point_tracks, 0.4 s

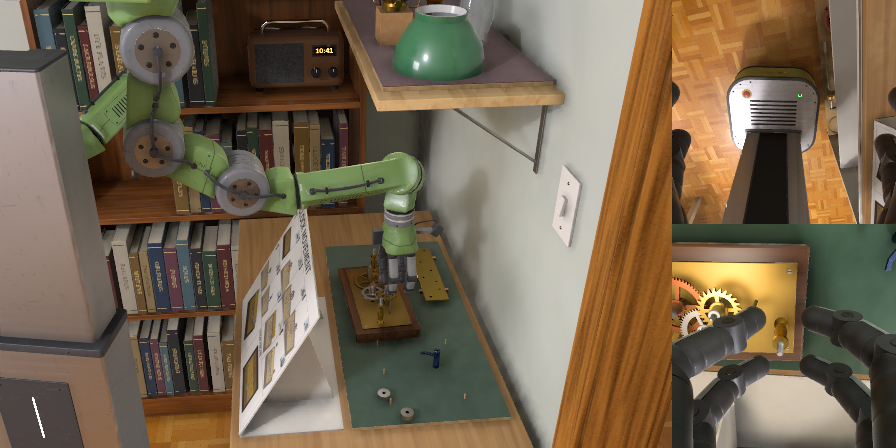R 125 123 1484, 0 87 50, 19 49 -85, 21, tips 19 -19 147, 18 19 146, -18 18 146, -18 -18 147. L -397 -124 1679, 0 87 49, 99 6 -10, 126, tips 18 74 147, 18 -74 147, -18 -74 147, -18 74 147. Base. Camera 983, 0 -87 -50
0: (397.4, 232.6, 1.425)
1: (392.4, 276.6, 1.502)
2: (397.6, 287.7, 1.467)
3: (0.019, -0.019, 0.147)
4: (0.018, 0.019, 0.146)
5: (-0.018, 0.018, 0.146)
6: (-0.018, -0.018, 0.147)
10: (160.9, 122.8, 1.620)
11: (197.2, 172.0, 1.672)
12: (137.2, 169.0, 1.686)
13: (0.018, 0.074, 0.147)
14: (0.018, -0.074, 0.147)
15: (-0.018, -0.074, 0.147)
16: (-0.018, 0.074, 0.147)
base: (0.000, 0.000, 0.000)

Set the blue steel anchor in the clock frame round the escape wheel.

0: (414.7, 246.7, 1.384)
1: (412.8, 291.3, 1.461)
2: (410.6, 302.9, 1.426)
10: (160.8, 122.8, 1.620)
11: (197.2, 172.0, 1.672)
12: (137.2, 169.0, 1.687)
